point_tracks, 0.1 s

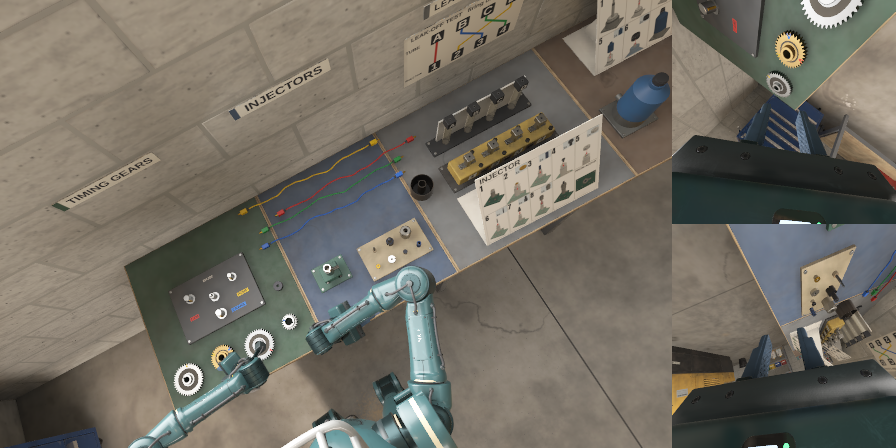R 91 256 1349, 64 -25 72, -48 -87 12, 37. L -321 439 1328, -54 28 80, 58 81 11, 36. Base. Camera 1535, -14 -28 -95
0: (340.1, 325.5, 1.263)
1: (370.3, 317.4, 1.346)
2: (361.1, 300.4, 1.353)
10: (240.7, 372.0, 1.232)
11: (231.3, 379.9, 1.331)
12: (219.7, 365.2, 1.325)
base: (0.000, 0.000, 0.000)

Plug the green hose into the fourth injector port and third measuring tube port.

0: (342.1, 325.9, 1.272)
1: (373.7, 319.2, 1.350)
2: (365.6, 301.8, 1.357)
10: (245.1, 379.2, 1.255)
11: (234.9, 396.8, 1.337)
12: (222.7, 382.2, 1.339)
